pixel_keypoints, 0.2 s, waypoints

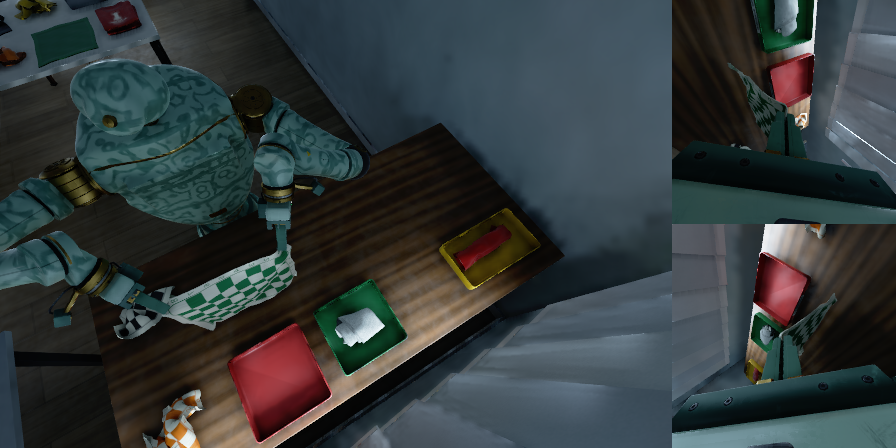R -373 177 644, 51 58 64, -76 -5 65, 2. L -125 46 704, -3 86 51, 10 51 -86, 2. Base. Camera 1005, 0 -42 -91

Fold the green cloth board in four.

R275602497333641494327636500 L448474497450547493451536502 B500500500
